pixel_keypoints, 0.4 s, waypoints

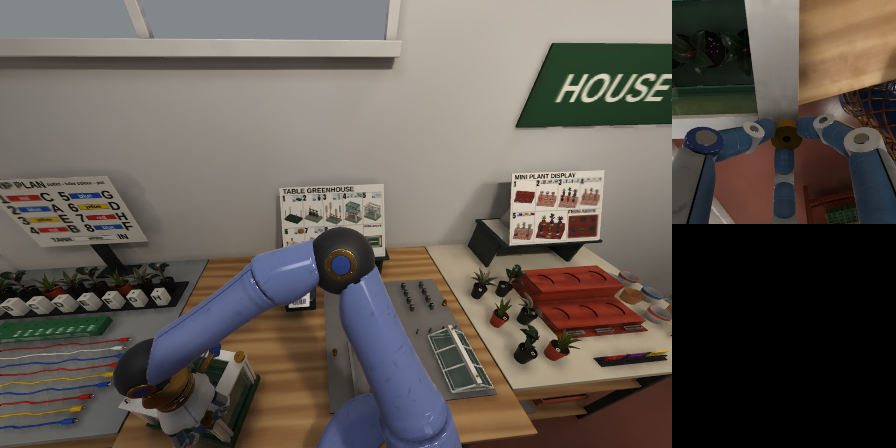R -278 414 478, 0 81 58, 75 39 -54, 20, tips 0 -17 146, 17 10 146, -15 9 146. Base. Camera 804, 0 -81 -58

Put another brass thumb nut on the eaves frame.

R348758502368781494372795510t501507497i483492491m515496493 B500500500
